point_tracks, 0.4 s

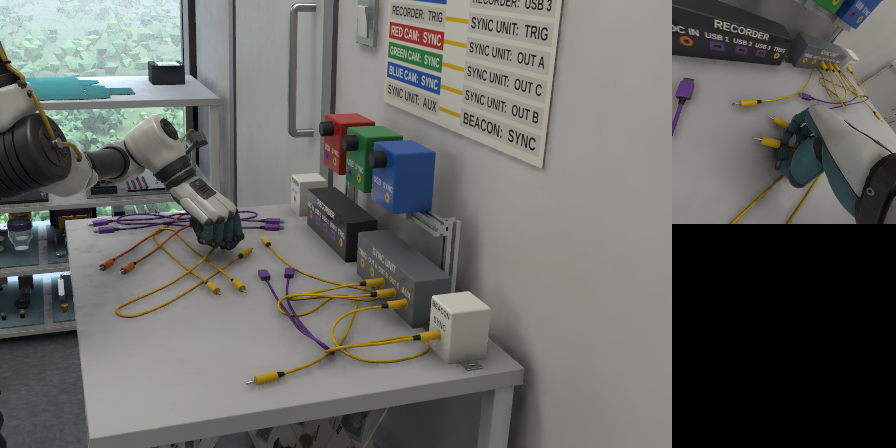R -204 47 1384, 2 91 42, 89 17 -42, 0, tips 17 37 106, 20 53 108, 7 43 64, -9 41 57, -21 40 52. Base. Camera 494, 3 -95 -31
0: (212.7, 186.7, 1.334)
1: (214.0, 249.0, 1.388)
2: (223.4, 251.1, 1.380)
3: (0.017, 0.037, 0.106)
4: (0.020, 0.053, 0.108)
5: (0.007, 0.043, 0.064)
6: (-0.009, 0.041, 0.057)
7: (-0.021, 0.040, 0.052)
base: (0.000, 0.000, 0.000)

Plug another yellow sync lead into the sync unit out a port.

0: (212.6, 183.1, 1.332)
1: (213.9, 245.6, 1.386)
2: (223.3, 247.7, 1.378)
3: (0.018, 0.042, 0.104)
4: (0.020, 0.048, 0.105)
5: (0.007, 0.044, 0.063)
6: (-0.010, 0.044, 0.056)
7: (-0.021, 0.041, 0.052)
